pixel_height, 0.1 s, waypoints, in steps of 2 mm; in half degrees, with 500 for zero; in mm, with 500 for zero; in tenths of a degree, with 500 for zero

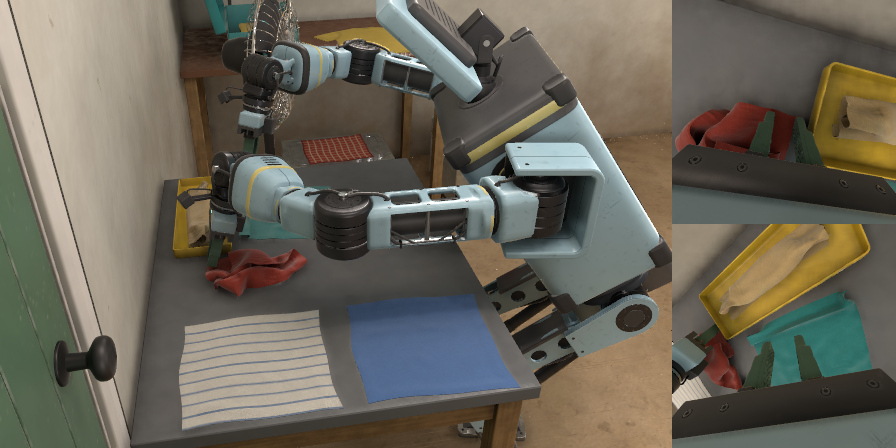R -215 664 1342, -21 95 -21, 13 24 96, 28. L -274 772 1119, -31 95 -6, -17 1 98, 26. Base. Camera 1554, -1 53 85, 100 2 0

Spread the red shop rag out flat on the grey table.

R248161445500499500500 L212257389500502500500 B500500500
